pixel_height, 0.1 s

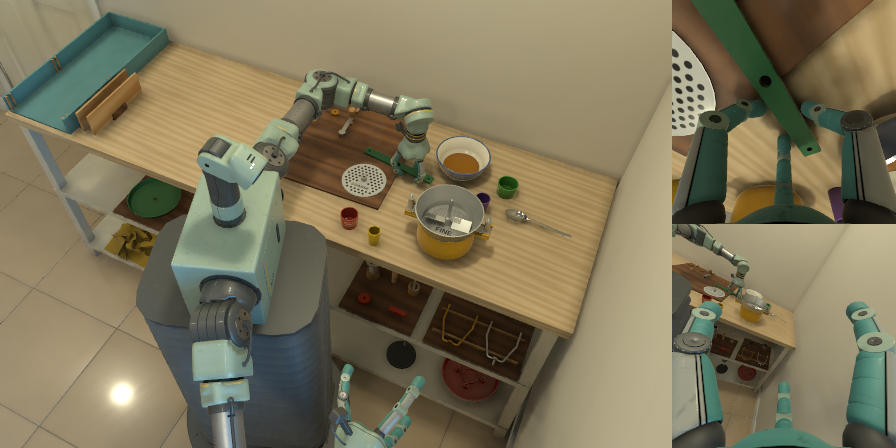R 75 1024 442, 47 10 87, 88 3 -48, 142, tips 0 -82 147, 71 41 147, -71 41 147. L 206 1401 1314, 0 100 0, 56 0 83, 46, tips 0 31 147, 27 -16 146, -27 -16 146. Base. Camera 1421, -1 78 62, 100 2 0

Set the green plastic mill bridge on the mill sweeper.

R389392397 L410171020500500500493t500496502i497502500m503502500 B500500500
